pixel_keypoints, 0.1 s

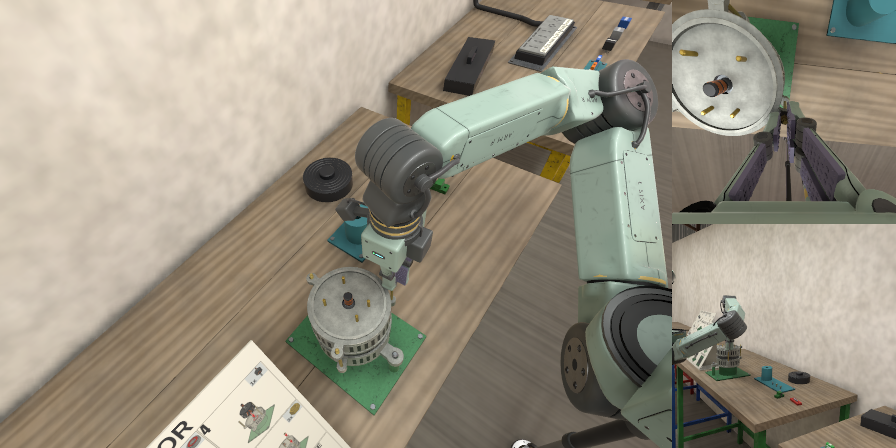R 88 83 580, 9 61 79, 55 -70 47, 7. Base. Camera 700, -10 -60 -79

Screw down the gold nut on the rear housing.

R557510500548581508560572493 B500500500
